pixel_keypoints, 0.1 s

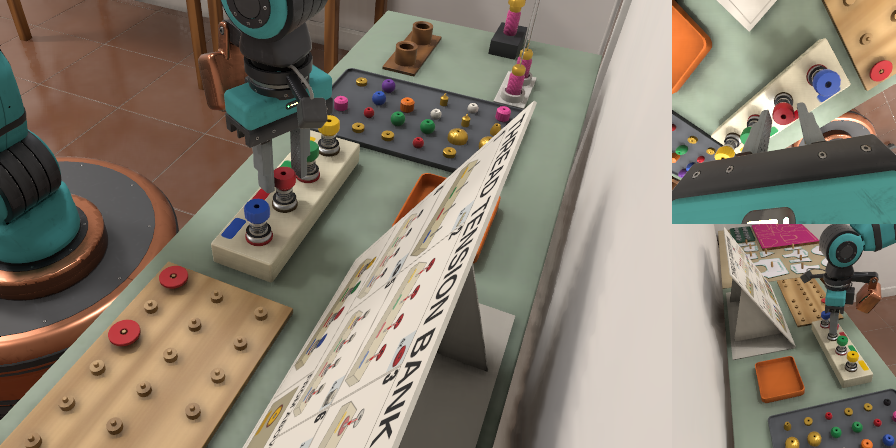R -63 -60 730, -3 73 68, -77 42 -48, 37. Camera 536, 2 -73 -68

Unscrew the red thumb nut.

R442289500469421486422425515
